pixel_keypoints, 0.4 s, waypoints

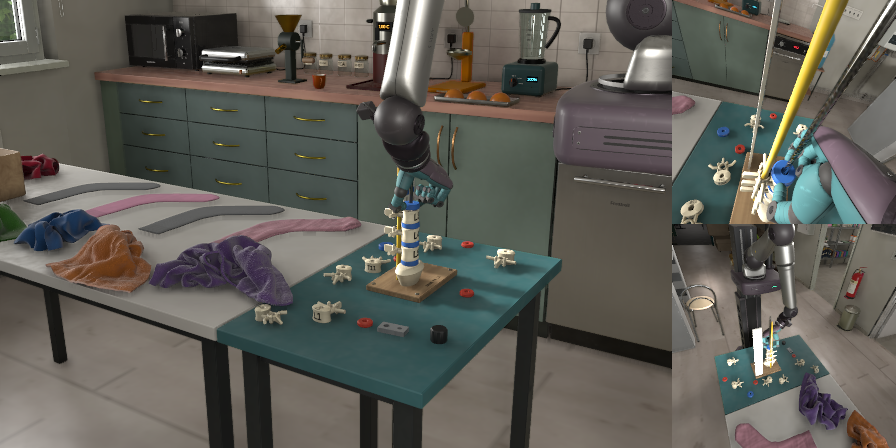R 135 -25 1366, -20 81 55, 78 -21 59, 17, tips 17 24 106, 17 68 108, 7 44 66, -10 42 59, -22 41 53. Base. Camera 561, -1 -95 -32

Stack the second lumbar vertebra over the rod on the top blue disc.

R591391500564481498583473502t499494500i499508499m500499506r500498503l500499503 B500500500
